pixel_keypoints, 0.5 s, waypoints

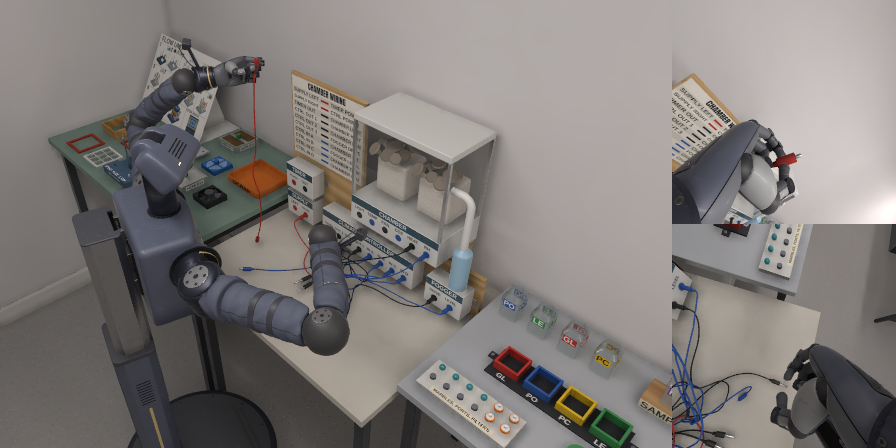R -6 174 1585, -14 24 96, 38 91 -18, 9, tips 18 30 106, 18 64 108, 7 43 74, -10 40 66, -22 39 60. L -207 -431 1599, 85 18 -50, -51 52 -69, 0, tips 18 -36 105, 19 -57 107, 6 -45 63, -10 -43 56, -22 -42 51. Base. Camera 2133, 1 -79 -61

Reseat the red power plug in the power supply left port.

R503584500494584500500603499t500501500i500500500m500500500r500500500l501501500 L409271482442276481446272482t504476485i506524481m500500500r500500500l501500500 B500500500
